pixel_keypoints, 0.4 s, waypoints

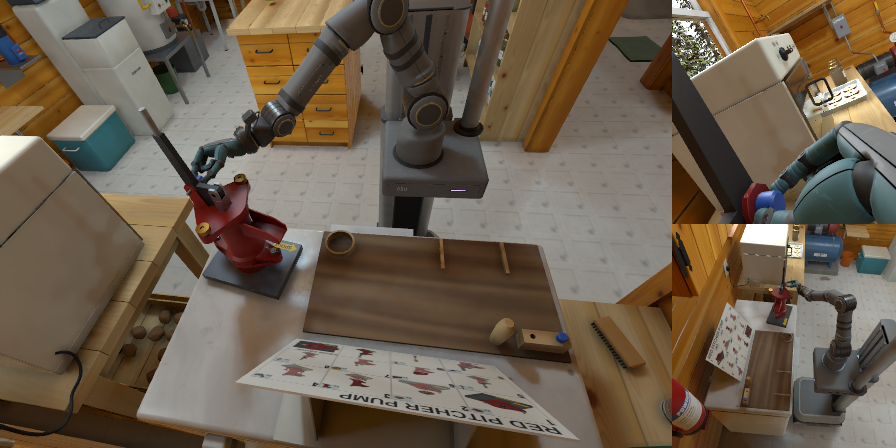R -289 -98 680, -30 89 -34, -94 -21 28, 5, tips 13 26 104, 13 51 105, 5 38 52. Base. Camera 722, -9 -63 -78

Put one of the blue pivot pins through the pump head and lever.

R388364500371432498359428501t500499500i500501500m500500500 B500500500
